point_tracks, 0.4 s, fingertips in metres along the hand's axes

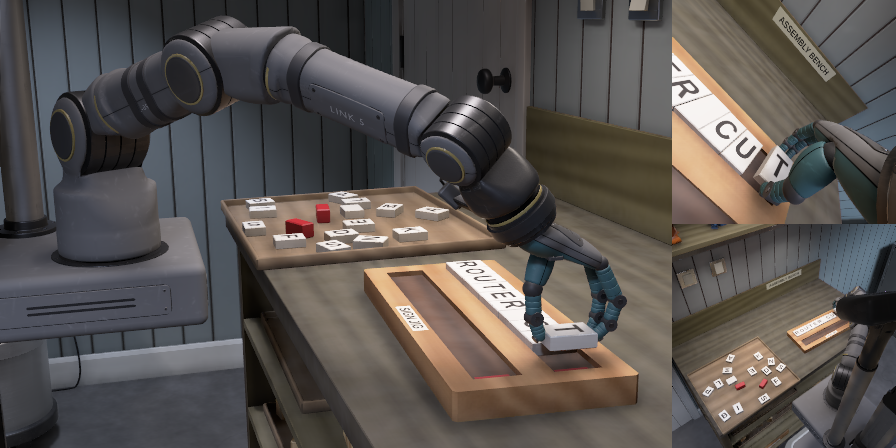R 223 100 908, 3 97 23, 99 -7 16, 42, tips 13 11 104, 18 66 105, 3 66 105. Base. Camera 369, -3 -97 -23
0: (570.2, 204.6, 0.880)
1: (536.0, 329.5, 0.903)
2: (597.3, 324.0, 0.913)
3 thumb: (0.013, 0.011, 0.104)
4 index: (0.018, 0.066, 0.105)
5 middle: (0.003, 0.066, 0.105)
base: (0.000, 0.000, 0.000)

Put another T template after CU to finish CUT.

0: (568.5, 201.9, 0.883)
1: (542.0, 326.0, 0.907)
2: (588.6, 321.8, 0.914)
3 thumb: (0.014, 0.024, 0.103)
4 index: (0.017, 0.056, 0.104)
5 middle: (0.004, 0.061, 0.104)
base: (0.000, 0.002, 0.000)
